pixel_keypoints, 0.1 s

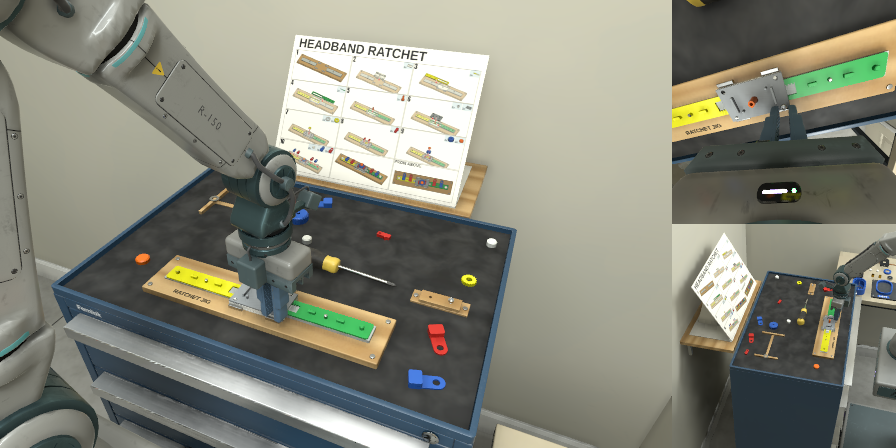R -89 123 701, 0 82 57, 84 30 -45, 13. Base. Camera 538, 0 -82 -57

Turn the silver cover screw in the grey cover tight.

R434527499426625490455627508 B500500500
